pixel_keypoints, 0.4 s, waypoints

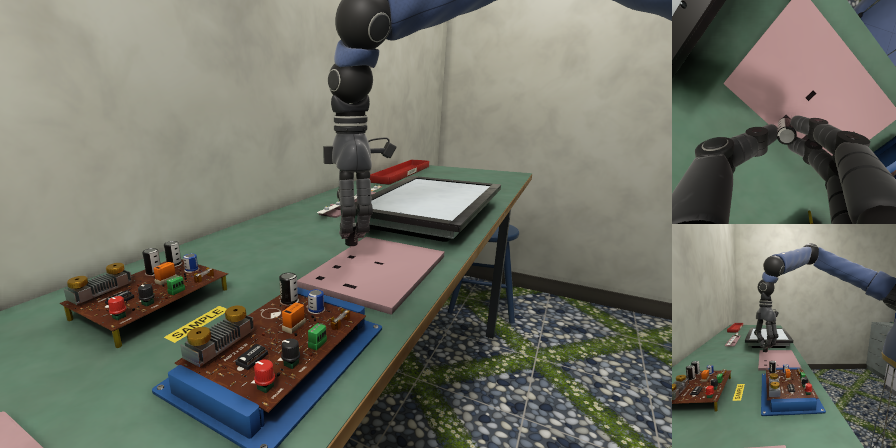R 29 2 758, 1 95 32, 16 32 -93, 12, tips 0 -18 176, 15 18 178, -15 16 178. Camera 311, -1 -95 -31

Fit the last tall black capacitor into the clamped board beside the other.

R498393410500492408497497420t500517493i500487495m500488495
